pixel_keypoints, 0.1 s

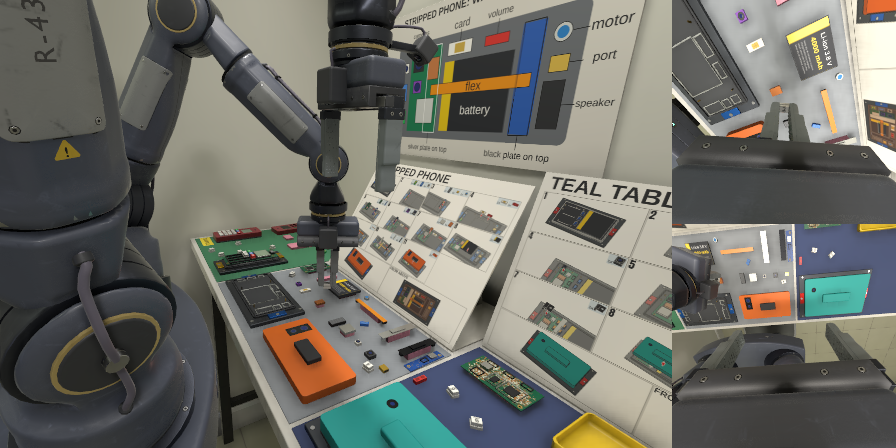R 22 -61 410, -3 96 28, 50 25 -83, 110. L -17 106 657, -2 96 27, 100 1 4, 12. Base. Camera 348, 3 -96 -28

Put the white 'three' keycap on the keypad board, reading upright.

R522262501492414501550435501 L470476559476561552464560561 B500500500
